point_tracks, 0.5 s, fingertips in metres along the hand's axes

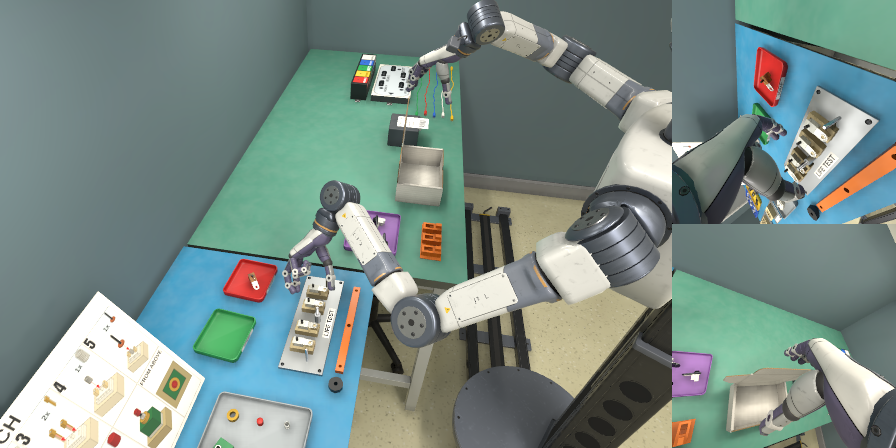R 244 -343 1141, 0 74 67, -76 -44 48, 96, tips 15 -12 123, 21 106 124, 4 106 125, -13 107 122, -28 104 102. L -54 147 1025, 13 99 -3, 91 -13 -40, 81, tips 15 0 125, 24 -95 126, 6 -97 125, -10 -40 66, -21 -39 60. Camera 886, 0 -74 -67
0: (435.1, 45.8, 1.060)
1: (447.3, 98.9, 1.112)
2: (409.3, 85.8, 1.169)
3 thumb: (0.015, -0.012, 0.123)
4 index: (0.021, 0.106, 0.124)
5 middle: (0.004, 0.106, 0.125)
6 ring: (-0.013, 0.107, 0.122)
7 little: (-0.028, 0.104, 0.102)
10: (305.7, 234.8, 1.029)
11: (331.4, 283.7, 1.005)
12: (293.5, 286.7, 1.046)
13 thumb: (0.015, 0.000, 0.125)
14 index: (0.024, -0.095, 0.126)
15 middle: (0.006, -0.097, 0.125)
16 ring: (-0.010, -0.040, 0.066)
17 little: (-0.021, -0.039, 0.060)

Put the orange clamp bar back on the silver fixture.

0: (435.4, 45.8, 1.059)
1: (447.5, 98.9, 1.112)
2: (409.5, 85.7, 1.168)
10: (323.6, 246.4, 0.958)
11: (340.4, 294.6, 0.994)
12: (316.5, 292.7, 1.010)
13 thumb: (0.015, -0.023, 0.124)
14 index: (0.024, -0.073, 0.125)
15 middle: (0.006, -0.074, 0.125)
17 little: (-0.021, -0.039, 0.059)
